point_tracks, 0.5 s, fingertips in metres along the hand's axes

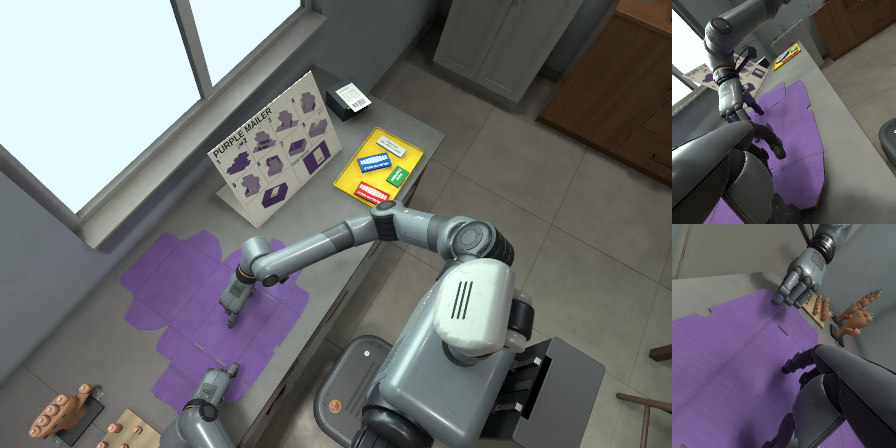R -277 238 1221, -17 40 90, -54 73 -42, 71, tips 17 -13 122, 29 104 124, 6 44 75, -13 40 67. L -289 427 1116, -3 34 94, -26 90 -33, 35, tips 16 -10 111, 27 -80 111, 6 -44 75, -13 -40 67. Camera 1232, 6 -44 -90
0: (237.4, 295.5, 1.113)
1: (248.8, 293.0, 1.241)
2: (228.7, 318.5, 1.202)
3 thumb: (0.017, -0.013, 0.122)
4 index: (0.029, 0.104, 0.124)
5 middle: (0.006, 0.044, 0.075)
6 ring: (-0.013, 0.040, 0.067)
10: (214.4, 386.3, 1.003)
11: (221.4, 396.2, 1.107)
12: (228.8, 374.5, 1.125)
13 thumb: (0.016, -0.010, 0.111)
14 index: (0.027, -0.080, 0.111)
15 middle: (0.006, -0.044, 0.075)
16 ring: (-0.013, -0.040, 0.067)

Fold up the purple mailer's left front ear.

0: (238.6, 296.8, 1.129)
1: (248.6, 296.0, 1.254)
2: (232.0, 317.1, 1.222)
3 thumb: (0.020, 0.003, 0.126)
4 index: (0.028, 0.088, 0.127)
10: (216.9, 377.3, 0.988)
11: (225.0, 386.1, 1.094)
12: (231.2, 367.7, 1.109)
13 thumb: (0.020, -0.018, 0.108)
14 index: (0.027, -0.079, 0.112)
